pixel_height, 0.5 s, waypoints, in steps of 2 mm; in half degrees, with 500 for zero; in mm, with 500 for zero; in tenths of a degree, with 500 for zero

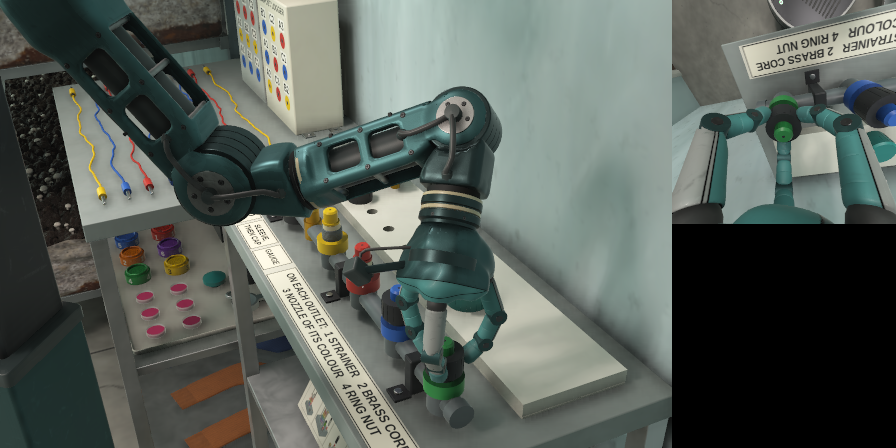R 89 519 641, 0 100 0, 34 0 94, 34, tips 0 -26 151, 22 13 152, -22 13 151. Base. Camera 1468, -2 48 87, 100 5 0

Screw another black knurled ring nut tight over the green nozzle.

R443353475500501500511t500493500i506503500m494503500 B500500500
